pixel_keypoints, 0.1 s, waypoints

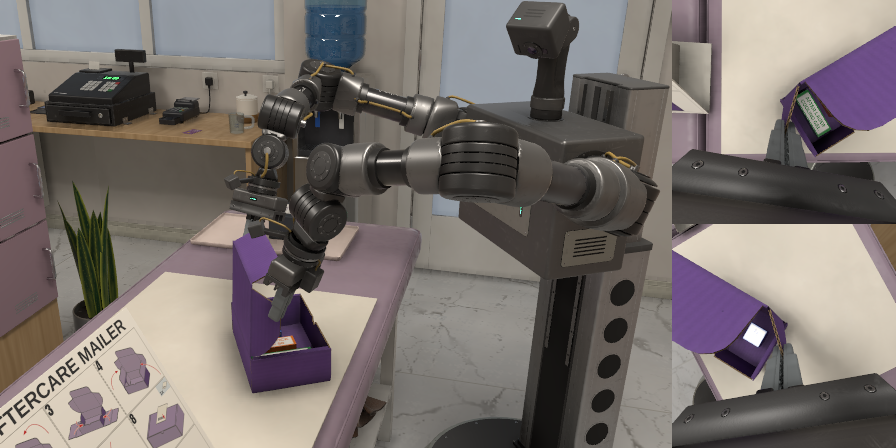R -183 53 1412, -22 97 6, -86 -22 45, 2. L -101 152 1159, -35 82 45, 44 -28 85, 2. Base. Camera 736, 1 -93 -36

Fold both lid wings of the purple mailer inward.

R429455496420541496411535499 L466545508446622507440633503 B500500499
